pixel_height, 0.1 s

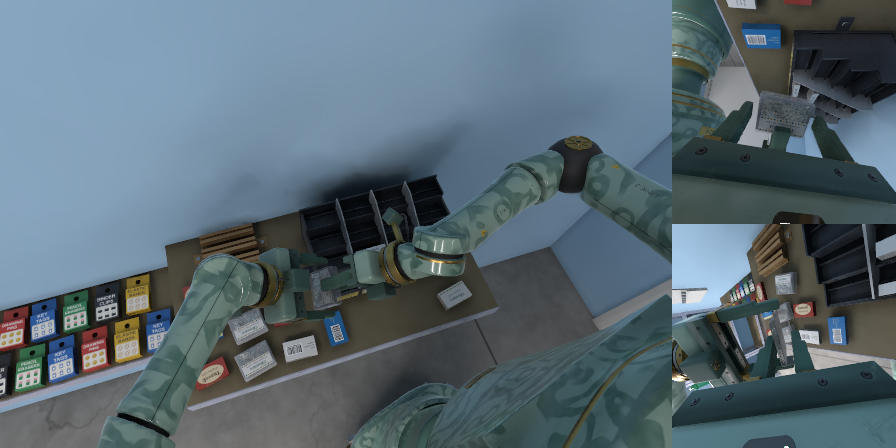R 15 696 265, -72 70 0, 68 70 23, 21. L -5 705 263, 67 70 23, -16 -17 97, 83. Base. Camera 869, 2 87 48, 100 -3 0

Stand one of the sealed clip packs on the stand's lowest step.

R333283173502498499497 L316286175500500500500 B500500500
